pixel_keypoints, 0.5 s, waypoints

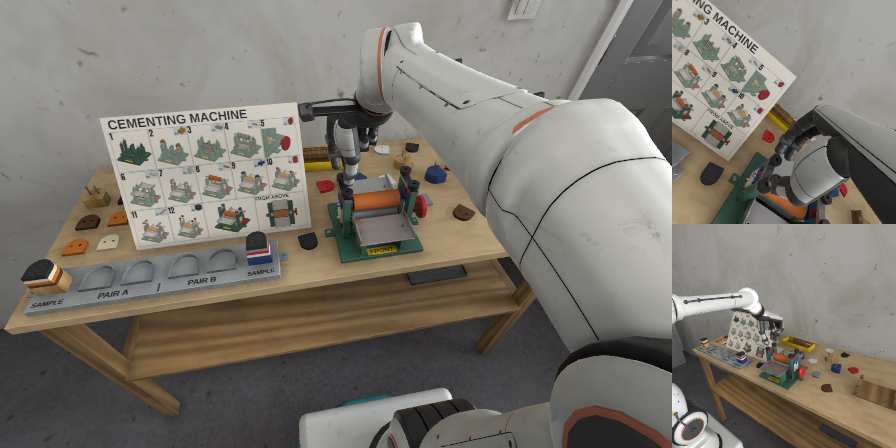R 19 -116 667, 0 67 74, -25 -72 65, 36, tips 21 38 176, 33 95 178, 9 95 177, -14 57 94, -30 55 84. Base. Head -10 46. Camera 588, 0 -70 -72

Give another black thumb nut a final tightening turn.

R510334511517423514497403503t500500500i500500500m500500500r500500500l500500500 B500500500 E501500
